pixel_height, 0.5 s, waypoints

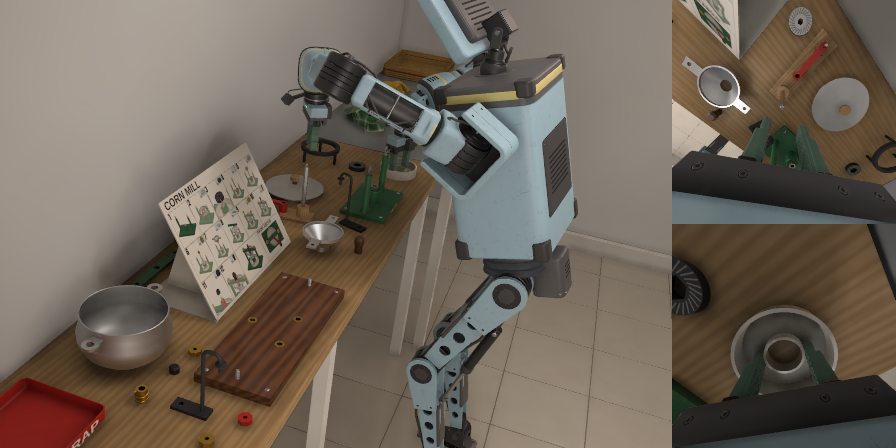R 316 1000 2337, 0 100 -1, 70 0 72, 53. L 12 782 1945, 0 100 0, -21 0 98, 36. Base. Camera 1020, 5 47 88, 99 -10 0

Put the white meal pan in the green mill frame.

R398164030500499500490 L309147223 B500500500
